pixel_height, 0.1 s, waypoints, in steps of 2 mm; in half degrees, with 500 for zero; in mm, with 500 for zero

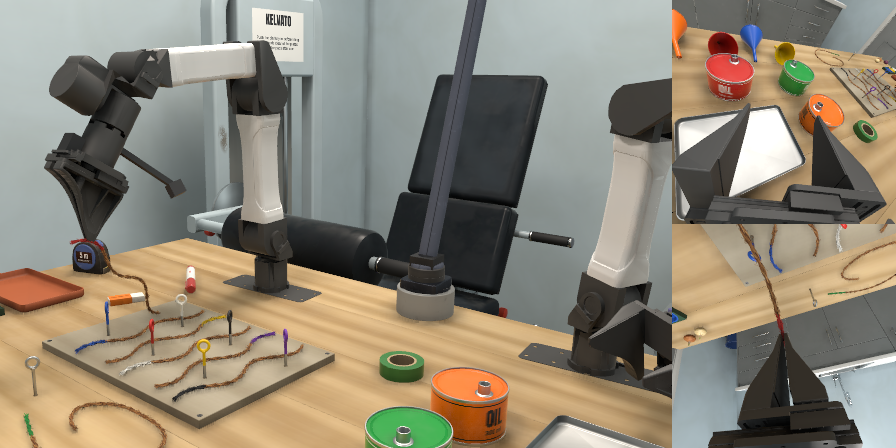R -347 230 934, -33 84 -43, 72 -7 -69, 3. L 304 288 652, -90 30 -31, -36 -15 92, 75. Camera 1208, 0 22 98, 100 -1 0

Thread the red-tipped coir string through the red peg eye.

R109191519471509500497
